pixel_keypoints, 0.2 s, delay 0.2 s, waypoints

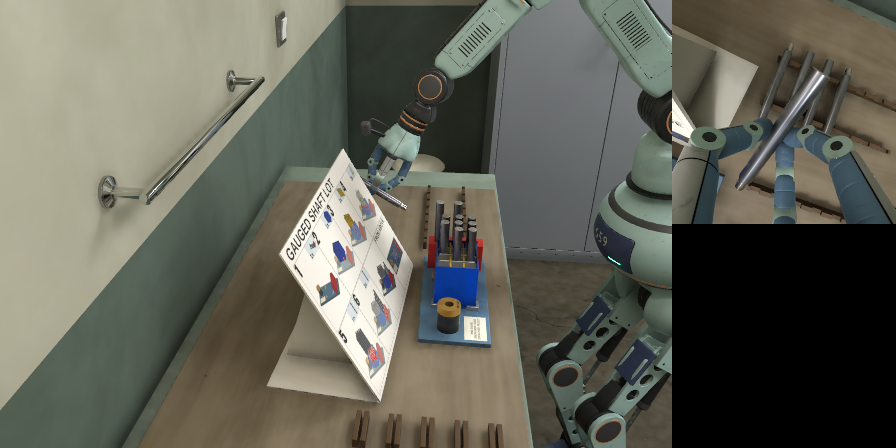R 88 -83 1401, -45 80 40, 25 -31 92, 8, tips 0 -20 146, 3 5 145, -7 5 143. Base. Camera 750, -3 -88 -47

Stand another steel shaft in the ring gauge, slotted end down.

R619398380566452371567446379t500525487i480480481m522486483 B501500500
